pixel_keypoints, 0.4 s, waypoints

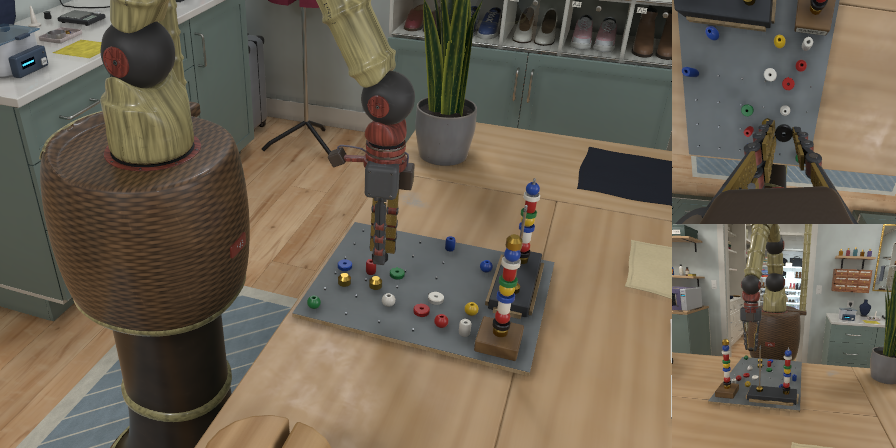R 79 41 1250, 0 85 53, -21 52 -83, 27. Base. Camera 833, 0 -85 -53

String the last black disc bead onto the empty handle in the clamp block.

R633370461627459460623476466 B500500500
